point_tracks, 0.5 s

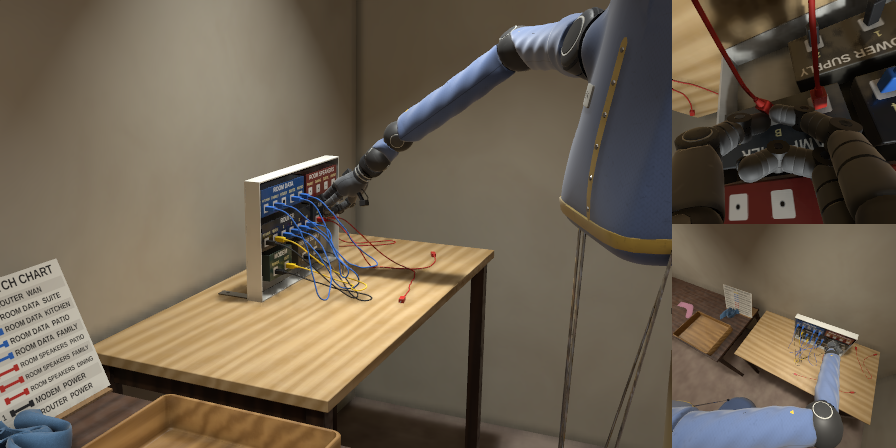R -29 -42 2613, -58 57 58, -71 -2 -70, 0, tips 0 -27 172, 15 -7 164, -15 -25 119. Base. Camera 1573, 0 -97 -23
0: (348.4, 186.8, 2.544)
1: (328.2, 209.8, 2.620)
2: (323.6, 209.6, 2.606)
3: (0.000, -0.027, 0.172)
4: (0.015, -0.007, 0.164)
5: (-0.015, -0.025, 0.119)
base: (0.000, 0.000, 0.000)

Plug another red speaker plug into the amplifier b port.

0: (348.2, 187.3, 2.551)
1: (331.6, 210.1, 2.640)
2: (319.2, 209.7, 2.601)
3: (0.000, -0.058, 0.173)
4: (0.015, 0.026, 0.179)
